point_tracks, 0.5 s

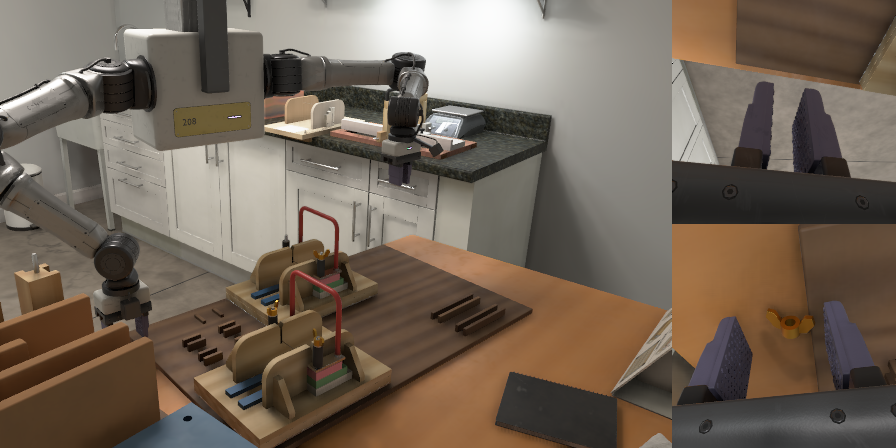R -423 223 1220, -2 93 36, 75 -22 62, 54. L 164 -116 1560, -2 93 36, -75 23 -63, 18. Base. Camera 698, 3 -93 -36
0: (119.4, 279.9, 1.177)
1: (107.5, 339.7, 1.197)
2: (142.8, 327.6, 1.243)
10: (401.4, 132.0, 1.516)
11: (393.4, 179.2, 1.548)
12: (403.4, 176.6, 1.572)
base: (0.000, 0.000, 0.000)

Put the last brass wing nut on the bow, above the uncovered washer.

0: (115.3, 289.1, 1.176)
1: (103.4, 348.7, 1.196)
2: (138.9, 336.3, 1.242)
10: (401.4, 131.9, 1.517)
11: (393.5, 179.1, 1.548)
12: (403.4, 176.5, 1.572)
